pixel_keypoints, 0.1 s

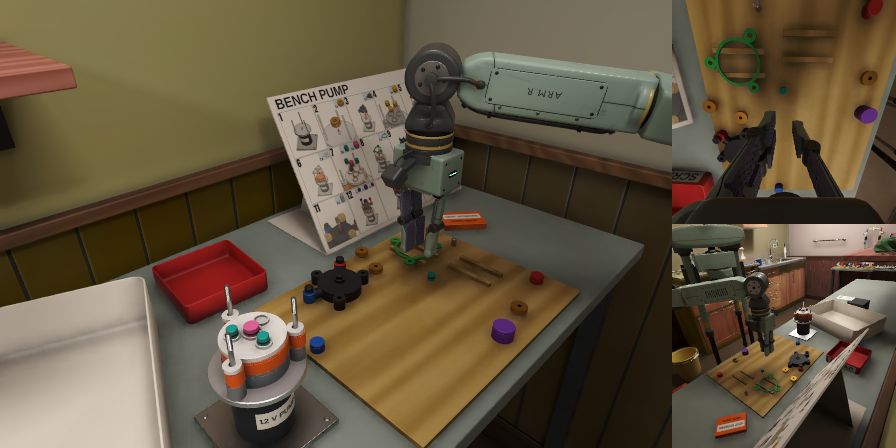R 130 25 702, 2 88 47, 68 33 -65, 21. Base. Camera 1237, -2 -88 -47

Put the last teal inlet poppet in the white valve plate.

R601428549585524545606539546
